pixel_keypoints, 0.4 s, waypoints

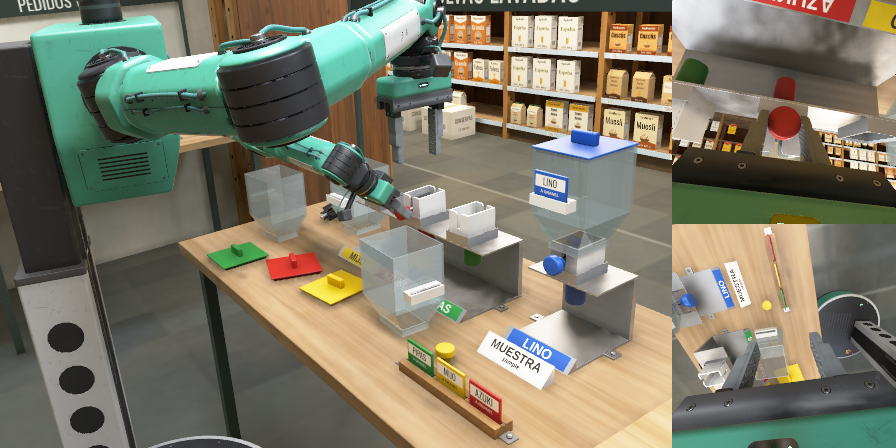R 128 -116 1025, 8 93 36, -87 24 -42, 60. L 151 -30 1514, 66 47 58, -53 -26 81, 36. Base. Camera 710, -8 -93 -36

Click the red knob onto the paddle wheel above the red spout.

R575276500 L532441502557475499570483504 B500500500
